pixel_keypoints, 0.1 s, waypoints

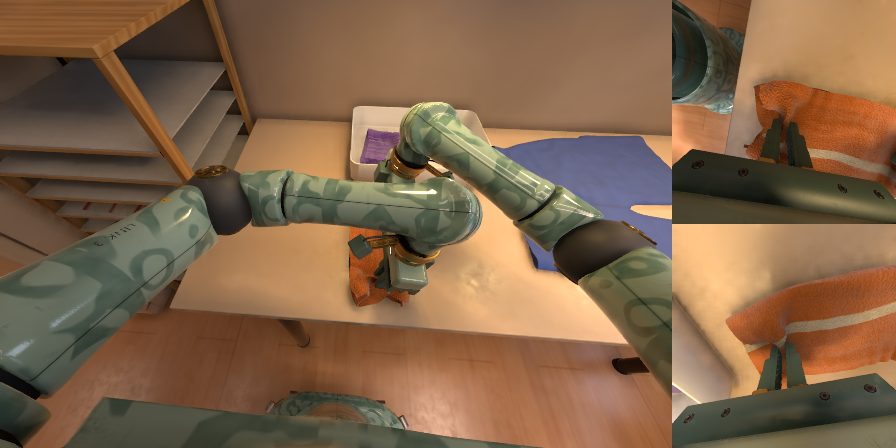R 104 -43 556, -22 54 81, -7 82 -57, 8. L 87 103 455, -20 56 80, 5 -81 58, 11. Base. Head 5 55. Camera 463, 0 -57 -82

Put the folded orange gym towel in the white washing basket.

R565417503543466499543477507 L571535508543571502544589510 B500500501 E501499
